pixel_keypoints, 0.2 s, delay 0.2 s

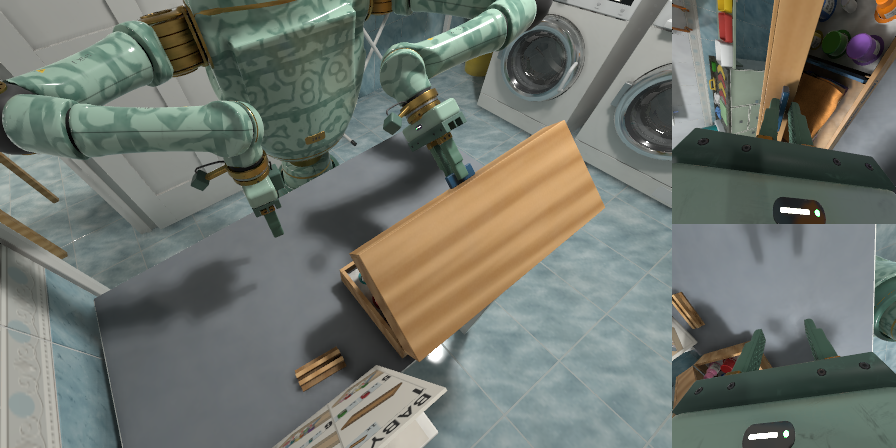R -128 -8 616, 13 64 75, -43 -65 63, 56. L 221 -93 567, 50 86 9, -28 6 96, 14. Base. Camera 1422, -8 -58 -81

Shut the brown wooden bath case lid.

R416424500 L576351575603431546612425557 B500500500
